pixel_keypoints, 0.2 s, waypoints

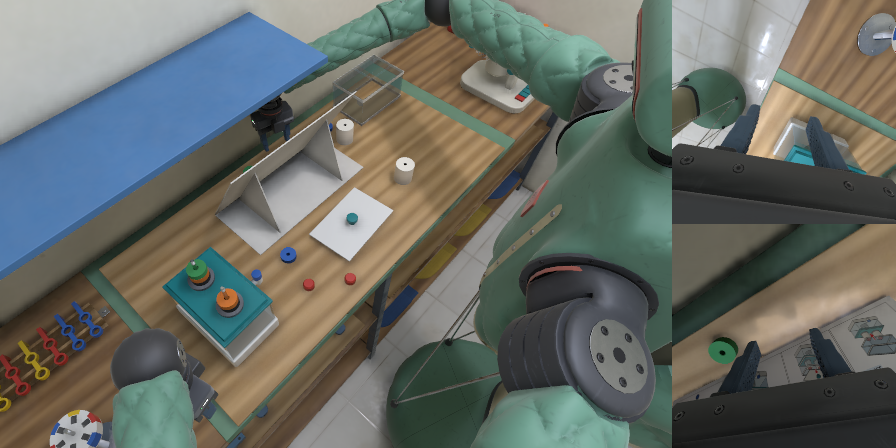R -178 -245 1318, 1 57 82, 86 -43 28, 60. L -237 295 733, 0 56 83, -88 -40 27, 56. Base. Camera 1021, 0 -57 -82

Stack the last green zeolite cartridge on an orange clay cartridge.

R426340493420393493444378494 L335733500340745500376779500 B500500500
